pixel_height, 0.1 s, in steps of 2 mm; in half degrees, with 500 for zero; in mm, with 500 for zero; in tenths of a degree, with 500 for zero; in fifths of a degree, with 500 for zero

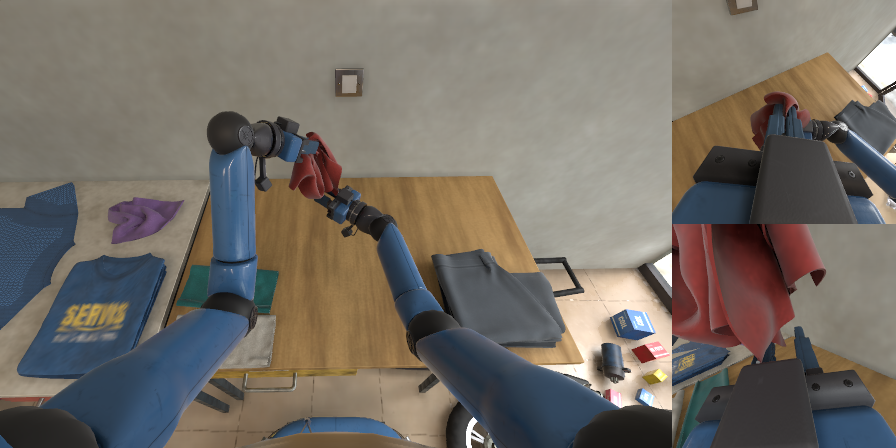R -58 604 606, -82 -12 55, 56 0 83, 30. L -59 432 570, 52 57 63, 77 0 -64, 6. Base. Head 0 52. Camera 1650, 0 79 62, 100 0 0

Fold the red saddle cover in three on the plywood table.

R314186523 L309145609500500500497 B500500500 E499500
